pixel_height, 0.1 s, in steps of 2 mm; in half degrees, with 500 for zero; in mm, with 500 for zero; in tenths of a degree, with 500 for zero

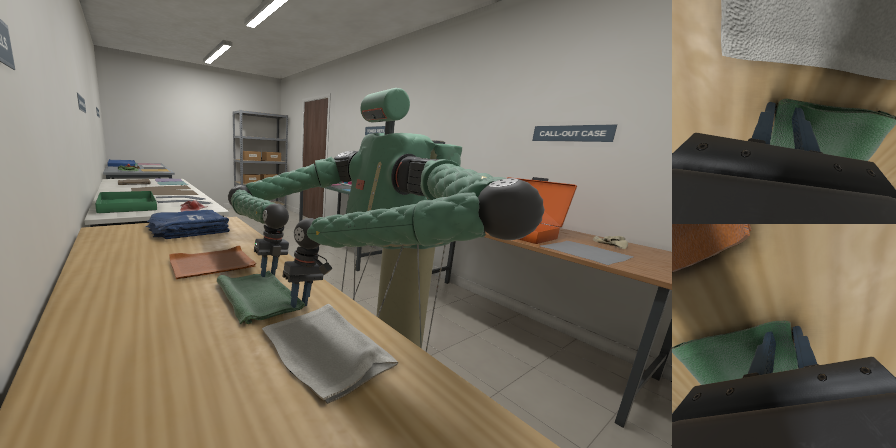R -217 448 1047, -11 99 -7, 83 13 54, 26. L -83 448 845, -10 99 -7, -83 -12 -54, 25. Base. Camera 1264, 1 24 97, 100 -6 0

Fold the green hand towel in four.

R266273407500500500494 L297302406500500500495 B500500500
